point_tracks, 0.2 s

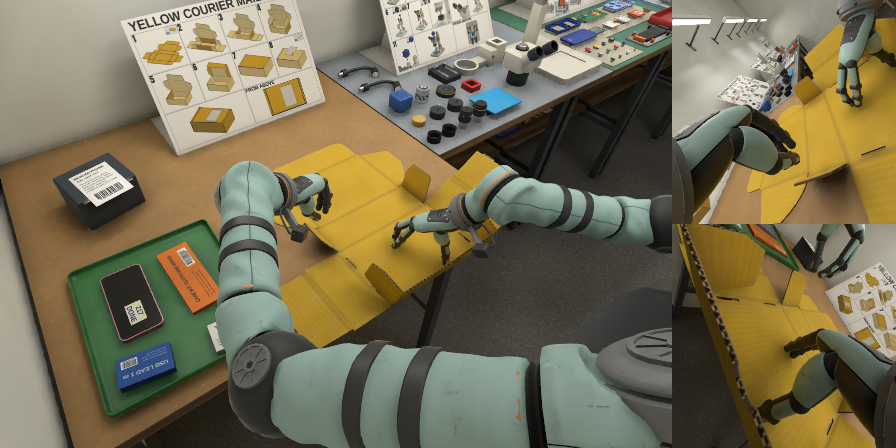R 159 52 832, -3 68 73, -90 -33 28, 81, tips 15 -9 102, 18 90 104, 3 90 105. L -29 -21 790, 18 51 84, -54 77 -35, 5, tips 13 -31 104, 18 -48 105, 3 -48 105. Base. Camera 647, 0 -69 -72
0: (432.4, 205.0, 0.744)
1: (446.5, 260.4, 0.818)
2: (395.0, 241.5, 0.846)
3: (0.015, -0.009, 0.102)
4: (0.018, 0.090, 0.104)
5: (0.003, 0.090, 0.105)
10: (302.4, 169.5, 0.689)
11: (314.9, 216.2, 0.785)
12: (322.6, 205.6, 0.794)
13: (0.013, -0.031, 0.104)
14: (0.018, -0.048, 0.105)
15: (0.003, -0.048, 0.105)
base: (0.000, 0.000, 0.000)

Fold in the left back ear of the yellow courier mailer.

0: (431.1, 206.8, 0.751)
1: (444.6, 260.9, 0.824)
2: (398.4, 244.6, 0.852)
3: (0.014, -0.007, 0.102)
4: (0.018, 0.089, 0.104)
5: (0.001, 0.079, 0.107)
10: (288.3, 184.3, 0.691)
11: (307.4, 226.4, 0.791)
12: (316.2, 207.3, 0.802)
13: (0.013, -0.021, 0.104)
14: (0.018, -0.058, 0.105)
15: (0.003, -0.058, 0.105)
base: (0.000, 0.000, 0.001)
